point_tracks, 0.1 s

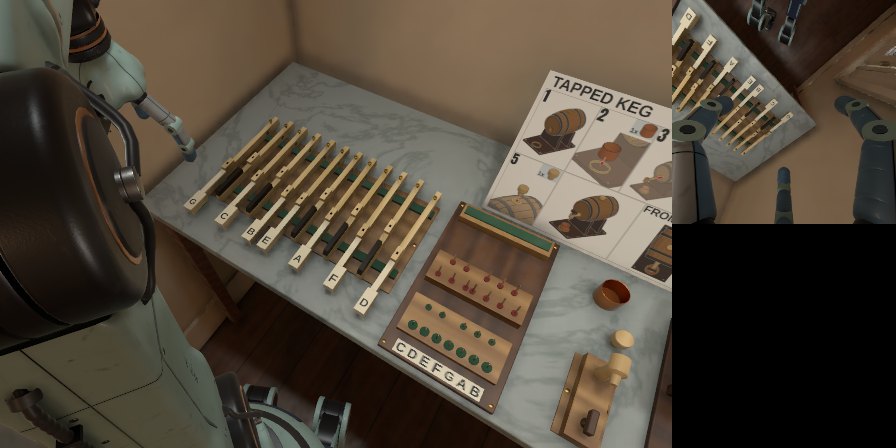R -271 -112 572, 2 55 84, -97 -20 16, 124, tips 0 -70 147, 61 35 147, -61 35 147. Base. Camera 743, -2 -55 -84
0: (97.5, 69.0, 0.471)
1: (188.0, 151.9, 0.560)
2: (96.5, 134.2, 0.583)
3: (0.000, -0.070, 0.147)
4: (0.061, 0.035, 0.147)
5: (-0.061, 0.035, 0.147)
base: (0.000, 0.000, 0.000)

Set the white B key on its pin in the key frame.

0: (110.0, 69.8, 0.483)
1: (188.2, 154.8, 0.568)
2: (115.3, 130.1, 0.598)
3: (0.000, -0.064, 0.147)
4: (0.052, 0.030, 0.147)
5: (-0.052, 0.030, 0.147)
